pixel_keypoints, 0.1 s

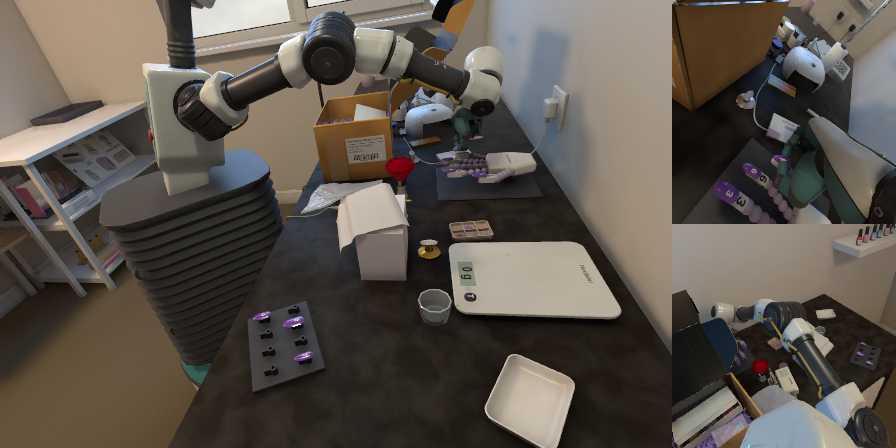R 313 -184 897, 11 88 46, 10 -47 88, 0, tips 17 35 107, 19 54 107, 7 44 65, -10 42 58, -21 41 53. Base. Camera 1195, -16 -82 -55

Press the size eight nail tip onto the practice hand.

R624315497623390497621386498t500503499i500498499m500500502r500499501l500499501 B500500500
